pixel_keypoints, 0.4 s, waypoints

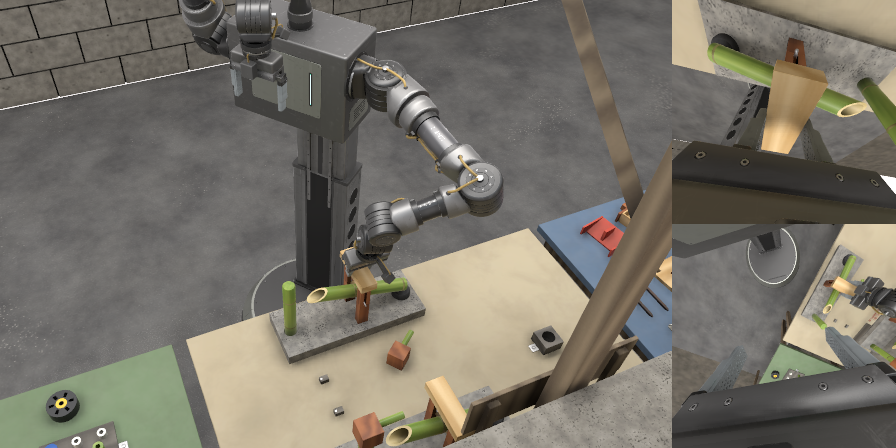R -179 -298 1514, -3 69 73, 88 36 -31, 110. L 60 120 1728, -16 41 90, -91 28 -29, 45. Base. Camera 1551, 3 -69 -72

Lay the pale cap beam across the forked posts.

R420243500 L531544505512573506530564504 B500500500
